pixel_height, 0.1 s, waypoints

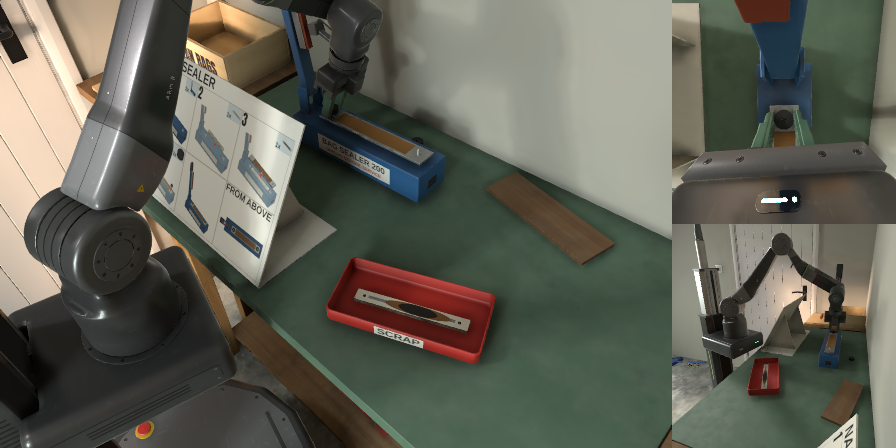R -55 635 986, -27 94 22, 63 0 77, 27. Base. Camera 736, -5 71 70, 100 7 0

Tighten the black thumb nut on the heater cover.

R332106101500579500494 B500500500
